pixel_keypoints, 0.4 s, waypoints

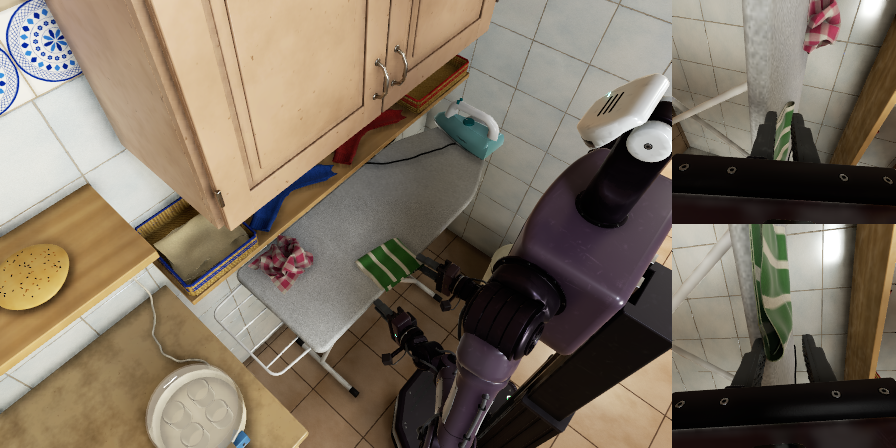R 258 117 1439, -75 -46 47, -9 -63 -77, 38. L 123 234 1344, -54 -49 68, -20 -71 -68, 15. Base. Camera 2140, -2 -58 -81

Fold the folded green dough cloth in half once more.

R617587501582560494583552509 L569661500541615500543626500 B500500500
